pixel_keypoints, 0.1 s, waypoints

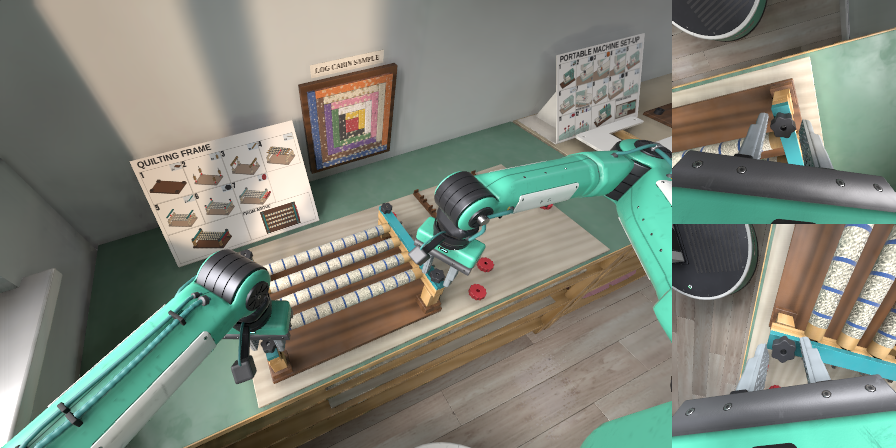R 210 102 641, 4 67 74, -75 -47 46, 38. L -123 216 563, 5 67 74, -100 0 6, 38. Base. Camera 709, -5 -66 -75

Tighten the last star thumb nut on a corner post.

R612517501614578511586567491 L415631501416684487447667514 B500500500
